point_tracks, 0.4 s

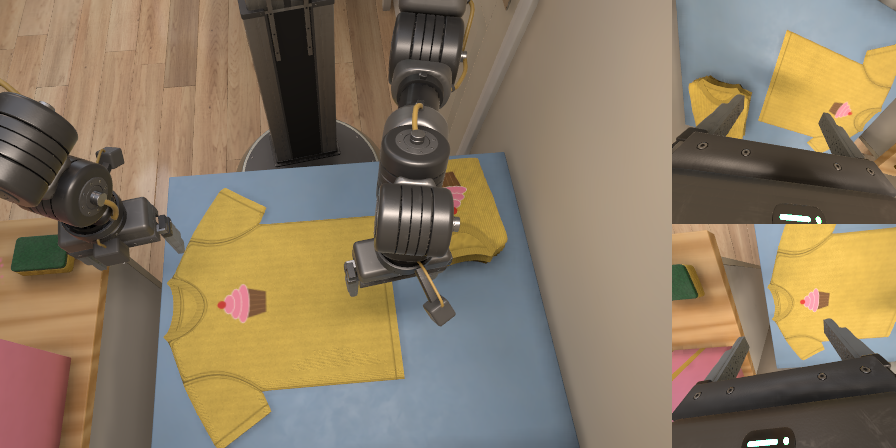R -290 43 706, 1 40 92, 97 -21 8, 105. L 80 78 679, 1 40 92, -98 20 -7, 105. Camera 1687, -1 -40 -92
0: (100.8, 219.4, 0.596)
1: (95.6, 261.3, 0.702)
2: (180.7, 243.0, 0.711)
10: (401.3, 249.0, 0.569)
11: (348.7, 287.3, 0.675)
12: (433.9, 269.2, 0.684)

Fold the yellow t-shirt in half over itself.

0: (100.5, 223.0, 0.595)
1: (97.4, 266.4, 0.699)
2: (178.4, 244.1, 0.711)
10: (402.5, 250.2, 0.569)
11: (352.3, 290.4, 0.674)
12: (432.2, 268.0, 0.685)
